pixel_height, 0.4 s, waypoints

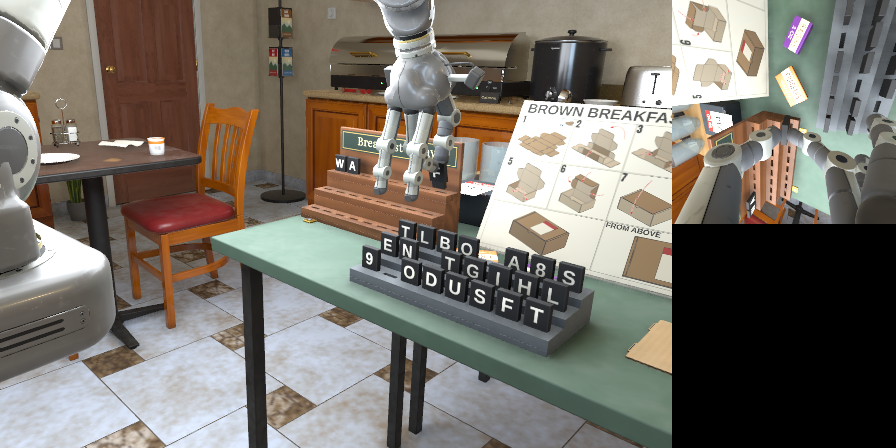R 167 153 888, 27 92 27, -65 39 -65, 6, tips 0 -15 176, 30 111 167, 0 14 178, -30 111 168. Base. Camera 340, 0 29 96, 100 -1 0

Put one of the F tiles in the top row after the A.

R390144184506501494494t500503499i500501500m500495498r500500500
